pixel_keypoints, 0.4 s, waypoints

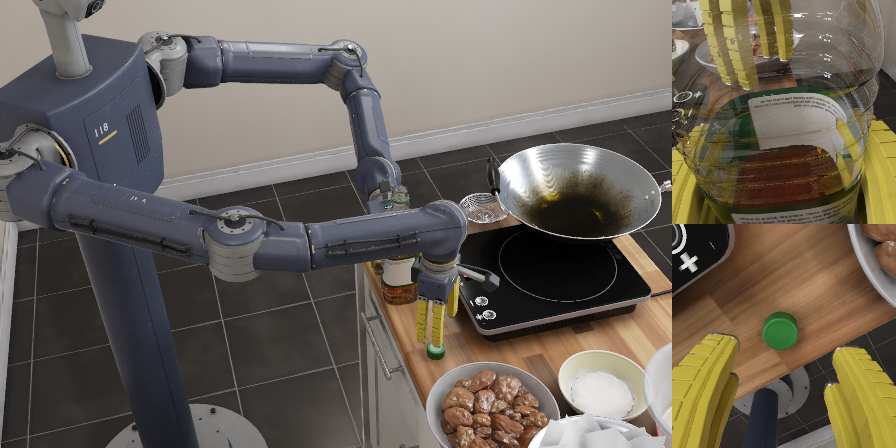R 191 191 1549, 5 78 62, -41 58 -70, 62. L 133 81 1662, 18 78 -61, -98 14 -10, 72. Camera 2097, -5 -78 -62

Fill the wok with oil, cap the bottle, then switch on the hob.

R600611524605658521592698524 L552490500544562500585553500
